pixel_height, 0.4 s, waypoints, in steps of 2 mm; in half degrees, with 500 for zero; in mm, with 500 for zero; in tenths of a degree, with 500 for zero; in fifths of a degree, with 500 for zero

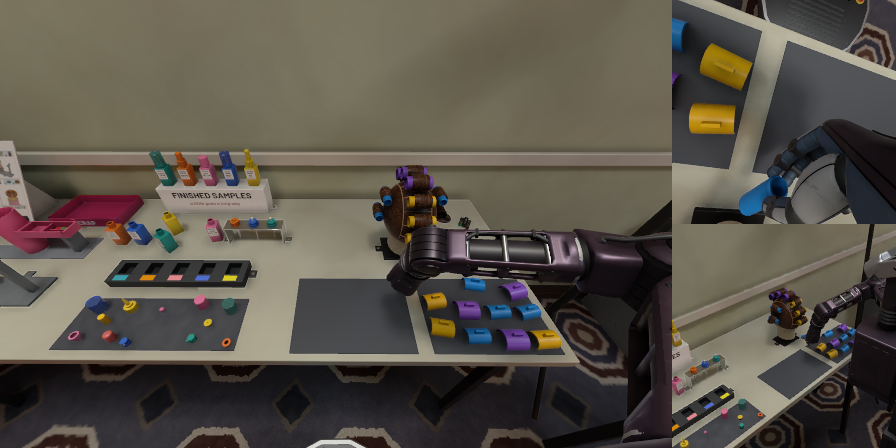R 176 472 350, 30 56 77, -41 81 -43, 14, tips 12 24 104, 21 50 106, 5 52 105, -9 35 47, -18 35 42. Base. Head 0 42. Camera 1338, 0 67 74, 100 0 0

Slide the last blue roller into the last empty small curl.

R438260442526471463486t502516495i498490497m500494498r500500500l500500500 B500500500
